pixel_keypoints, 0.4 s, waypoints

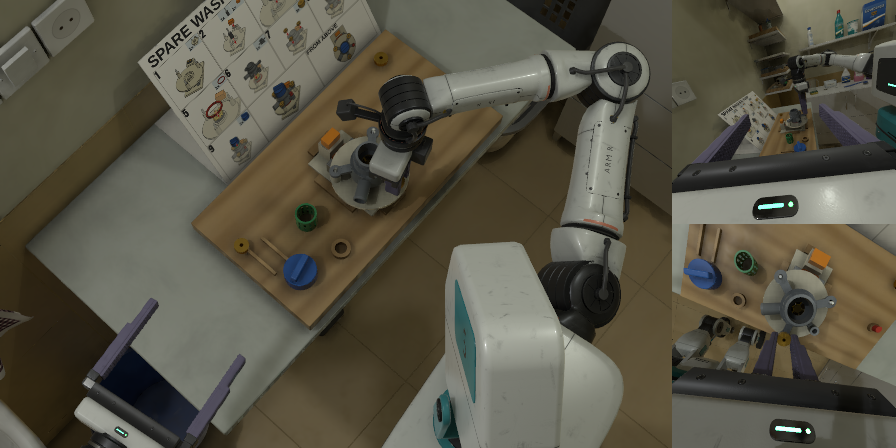R 100 -73 1475, 2 36 93, 43 -85 31, 24. L -188 149 1195, 52 -77 36, 85 52 -12, 128. Camera 1493, -2 -36 -93

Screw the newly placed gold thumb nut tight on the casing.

R563383500553433504565429496 L303781500
